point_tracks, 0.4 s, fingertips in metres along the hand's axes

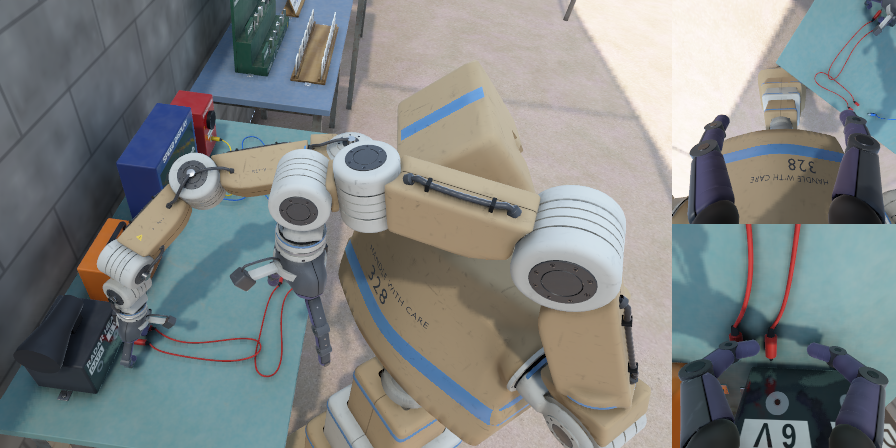R -449 280 1119, -19 68 70, -7 70 -71, 51, tips 0 -34 132, 0 33 133. L -54 128 692, -8 70 71, -53 -63 57, 126, tips 0 75 146, 0 -74 147. Base. Camera 1037, 8 -70 -71
0: (132.5, 317.3, 1.035)
1: (143.1, 332.9, 1.144)
2: (132.0, 360.3, 1.094)
3 thumb: (0.000, -0.034, 0.132)
4 index: (0.000, 0.033, 0.133)
10: (298.8, 259.0, 0.607)
11: (272.9, 278.1, 0.733)
12: (323.2, 355.2, 0.651)
13 thumb: (0.000, 0.075, 0.146)
14 index: (0.000, -0.074, 0.147)
base: (0.000, 0.000, 0.000)

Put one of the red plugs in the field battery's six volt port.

0: (133.2, 319.8, 1.040)
1: (142.0, 338.9, 1.143)
2: (134.1, 358.4, 1.107)
3 thumb: (0.000, -0.021, 0.130)
4 index: (0.000, 0.022, 0.131)
10: (299.2, 259.4, 0.606)
11: (273.1, 278.4, 0.733)
12: (323.5, 355.6, 0.650)
